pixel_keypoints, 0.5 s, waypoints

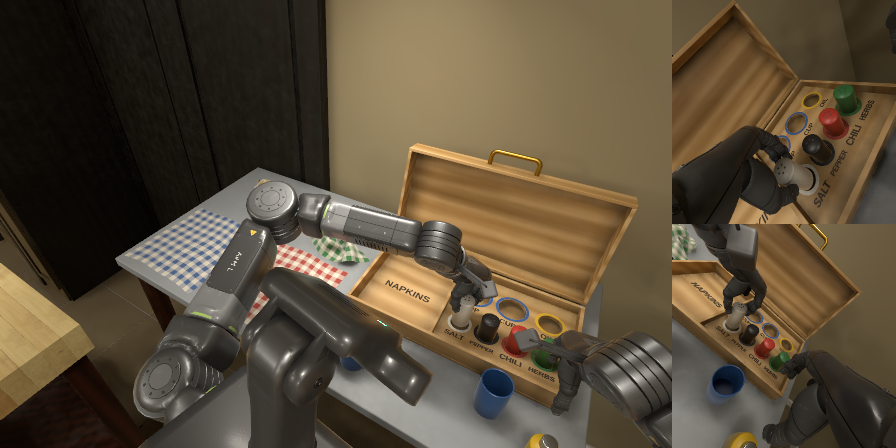R 354 251 606, 1 79 62, 44 -56 70, 74, tips 15 2 124, 23 91 126, 7 91 126, -10 41 66, -22 40 59. L 271 164 800, 1 79 62, -85 33 -41, 29, tips 15 -23 124, 24 -67 126, 6 -66 125, -10 -42 56, -22 -42 51. Base. Camera 724, -1 -79 -62

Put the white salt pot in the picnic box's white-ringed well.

R749666500719775497721696503t500500500i500500500m500500500r500500499l500500500 L638555509621622510632612502t502478494i498513496m500509497r500500500l500500500
